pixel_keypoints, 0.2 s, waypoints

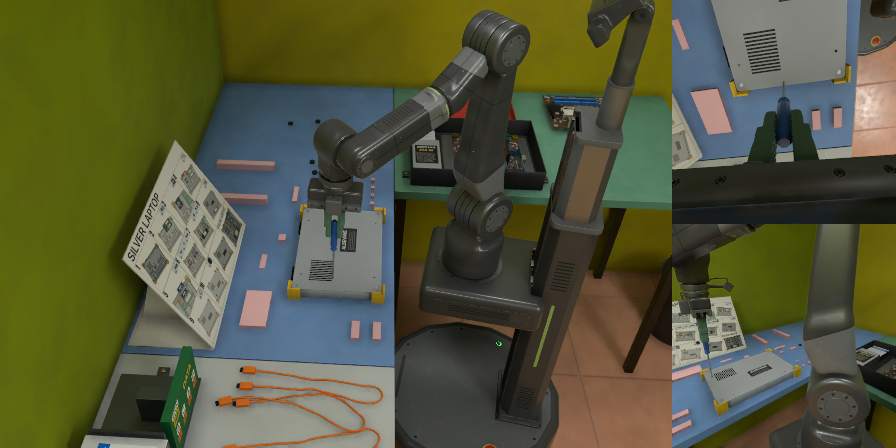R -4 15 1460, -3 78 63, 99 9 -7, 13. Base. Camera 1151, 0 -76 -65

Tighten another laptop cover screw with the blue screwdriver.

R506441501500512496511508502 B500500500
